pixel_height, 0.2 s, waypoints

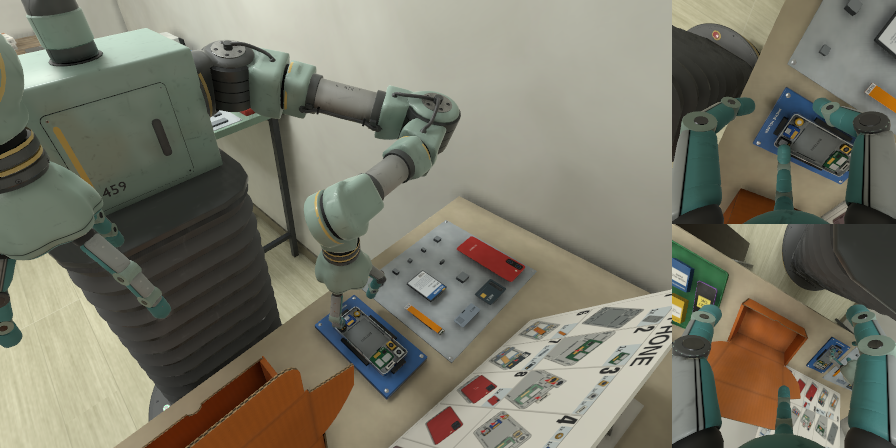R -273 310 254, 0 100 0, 75 0 67, 142, tips 0 -82 147, 71 41 147, -71 41 147. L -2 567 426, 4 99 13, 98 -7 21, 74, tips 0 45 147, 39 -22 147, -39 -22 147. Base. Camera 608, -3 66 75, 100 4 0

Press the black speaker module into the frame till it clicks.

R095288299500500500500 L347301029500500500499t500499500i499500500m501500500 B500500500
